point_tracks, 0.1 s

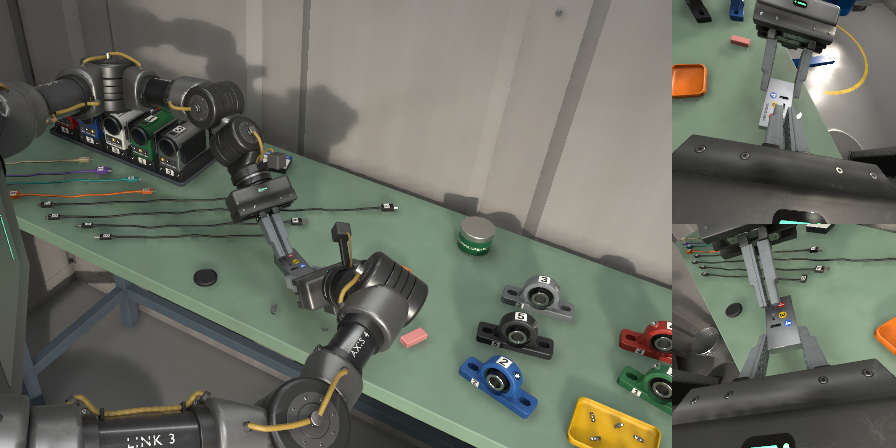R -53 90 1164, -49 -4 87, 84 -29 46, 40. L -92 45 1184, 40 91 -14, -84 29 -46, 5. Camera 1728, 7 -78 -62
0: (338.3, 284.7, 1.059)
1: (287.9, 282.1, 1.150)
2: (318.6, 270.8, 1.177)
10: (255.0, 186.2, 1.202)
11: (275.3, 251.2, 1.178)
12: (287.9, 246.7, 1.190)

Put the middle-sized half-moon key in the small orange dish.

0: (338.4, 284.9, 1.058)
1: (298.1, 277.7, 1.157)
2: (308.4, 273.9, 1.167)
10: (254.8, 186.2, 1.201)
11: (276.5, 250.8, 1.180)
12: (286.6, 247.2, 1.189)
